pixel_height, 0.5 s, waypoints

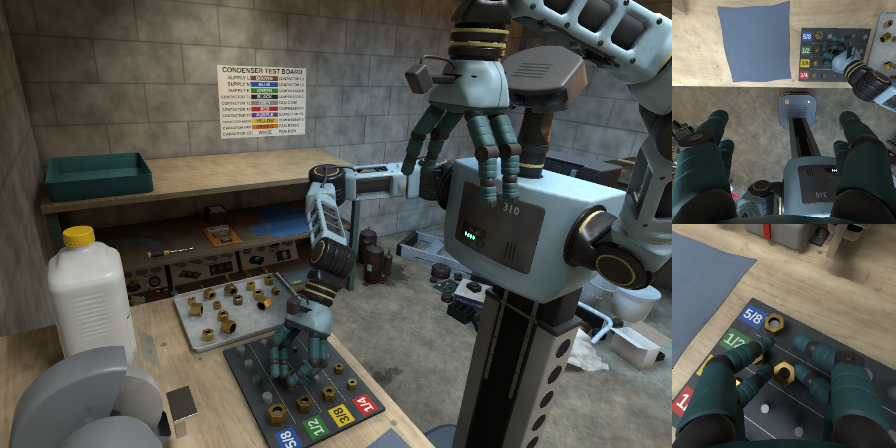R -57 522 556, -31 77 -56, -88 0 48, 19, tips 19 -17 131, 19 18 131, -19 18 131, -19 -18 131. L 152 129 477, 0 100 0, -52 0 86, 112, tips 19 66 131, 19 -66 131, -19 -66 131, -19 66 131. Base. Camera 581, 2 38 92, 100 -5 0

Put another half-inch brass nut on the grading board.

R288373058t500500500i500499499m500493498r500507499 L454176452 B500500500
